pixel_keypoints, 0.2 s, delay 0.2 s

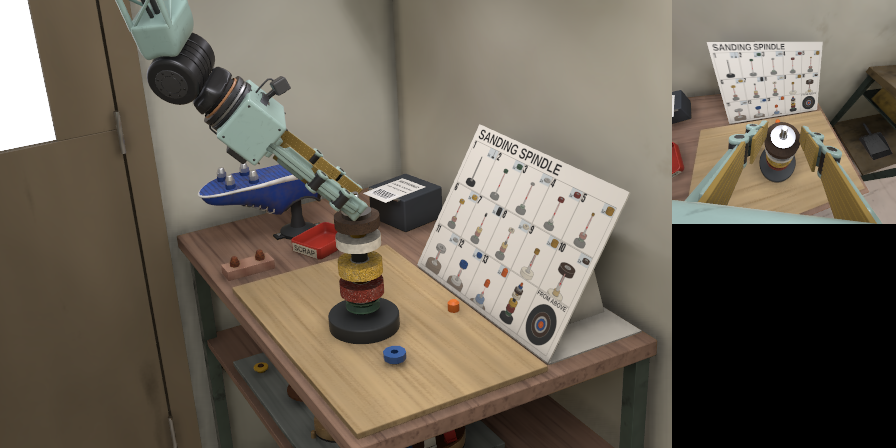R 19 -46 1570, 76 57 32, 9 40 -91, 64. Camera 858, -8 -91 -41

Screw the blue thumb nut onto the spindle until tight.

R435374473487435474489464472
